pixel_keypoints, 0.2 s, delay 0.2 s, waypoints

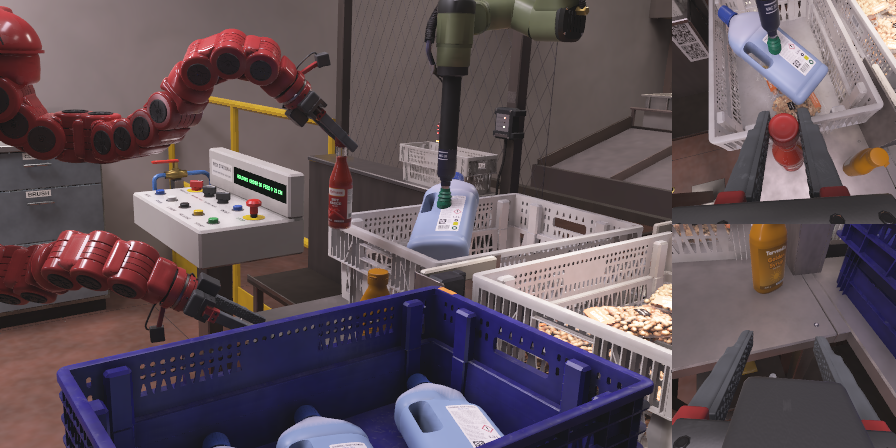R -129 178 1186, 83 45 32, 23 25 -94, 62. L 22 -158 1364, 66 59 47, 40 25 -88, 27. Camera 570, 2 -97 -25

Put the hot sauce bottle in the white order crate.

R361610500 L500308543542370540539367523
